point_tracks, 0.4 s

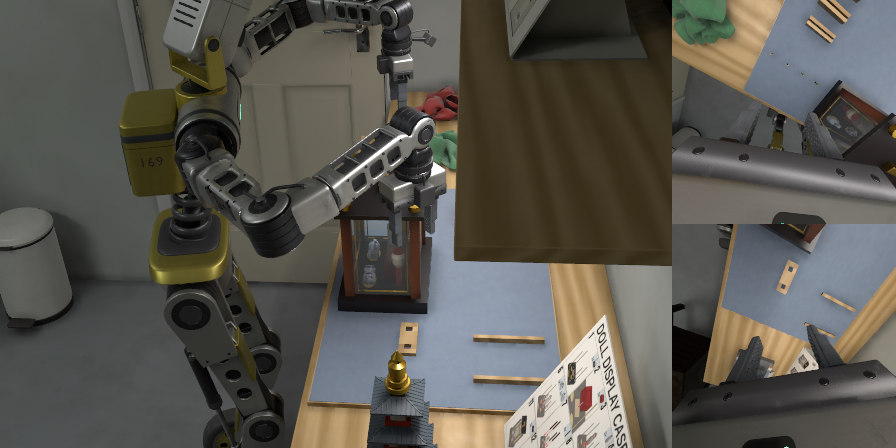R 139 15 1580, 6 84 55, 86 -32 40, 60. L 147 -290 2071, 7 84 54, 19 52 -83, 60. Base. Camera 1186, -6 -84 -54
0: (411.8, 173.2, 1.514)
1: (393.8, 238.7, 1.564)
2: (430.8, 224.1, 1.596)
10: (396.0, 51.0, 2.006)
11: (401.8, 106.3, 2.037)
12: (393.3, 92.7, 2.104)
base: (0.000, 0.000, 0.000)

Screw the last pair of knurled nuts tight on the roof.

0: (427.1, 188.3, 1.487)
1: (408.6, 254.7, 1.536)
2: (446.0, 239.5, 1.568)
